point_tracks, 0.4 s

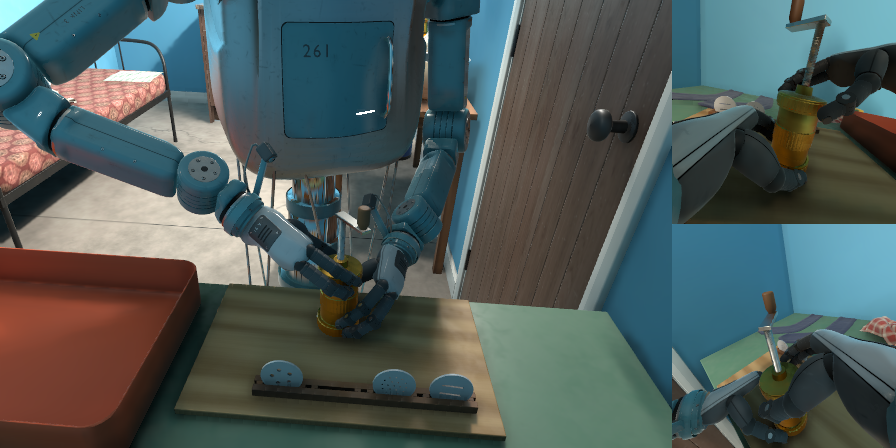R 4 61 644, 72 42 55, 36 45 -82, 68, tips 15 5 124, 21 88 125, 4 88 125. L 5 133 689, -80 60 -3, -27 -31 91, 54, tips 17 -14 124, 21 -82 125, 4 -85 125. Base. Camera 490, 3 -86 -51
0: (270.1, 231.4, 0.578)
1: (327.4, 250.9, 0.680)
2: (350.1, 283.6, 0.608)
3: (0.015, 0.005, 0.124)
4: (0.021, 0.088, 0.125)
5: (0.004, 0.088, 0.125)
10: (401.5, 263.2, 0.692)
11: (331.9, 299.6, 0.723)
12: (345.3, 323.6, 0.655)
13: (0.017, -0.014, 0.124)
14: (0.021, -0.082, 0.125)
15: (0.004, -0.085, 0.125)
base: (0.000, 0.000, 0.000)

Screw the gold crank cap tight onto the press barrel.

0: (296.4, 255.3, 0.534)
1: (312.9, 259.0, 0.660)
2: (365.3, 278.6, 0.620)
3: (0.015, 0.006, 0.124)
10: (401.3, 262.9, 0.693)
11: (333.0, 301.6, 0.716)
12: (343.7, 320.7, 0.662)
13: (0.017, -0.047, 0.116)
14: (0.020, -0.060, 0.121)
15: (0.005, -0.072, 0.123)
